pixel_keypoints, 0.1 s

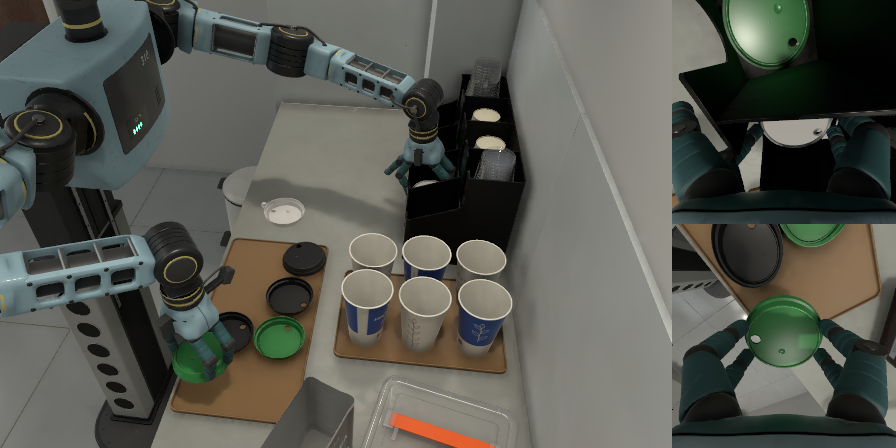R -219 203 895, 0 74 67, 79 41 -45, 70, tips 19 -44 131, 19 43 131, -19 43 131, -19 -43 131. L 201 -85 1267, 12 75 66, 91 18 -37, 112, tips 18 52 131, 19 -92 115, -19 -31 132, -19 59 131. Base. Camera 855, 0 -74 -67

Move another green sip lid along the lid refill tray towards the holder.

R350615500348669496380705504t500505500i500490500m500491500r500508500 L586376500t500509499i500500500m500489500r500504500 B500500500
